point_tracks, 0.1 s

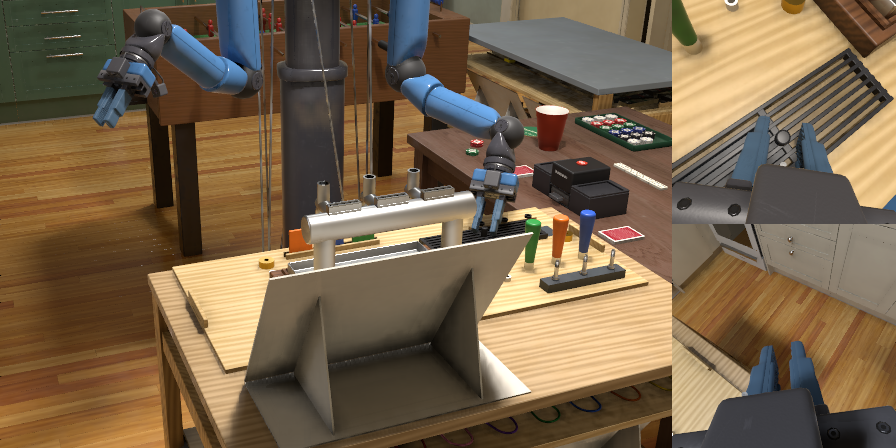R -447 -205 1754, -34 87 -37, -90 -19 40, 16. L 318 7 1934, -26 93 -26, -92 -16 35, 28. Base. Camera 838, 1 -91 -41
0: (130.8, 67.8, 1.798)
1: (112.0, 118.8, 1.747)
2: (97.4, 116.2, 1.761)
10: (495.9, 174.9, 1.965)
11: (472.7, 224.5, 1.942)
12: (494.9, 228.2, 1.925)
base: (0.000, 0.000, 0.000)

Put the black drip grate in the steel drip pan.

0: (130.8, 67.8, 1.798)
1: (112.0, 118.7, 1.747)
2: (97.4, 116.2, 1.761)
10: (495.9, 174.9, 1.965)
11: (479.1, 225.5, 1.937)
12: (488.5, 227.1, 1.930)
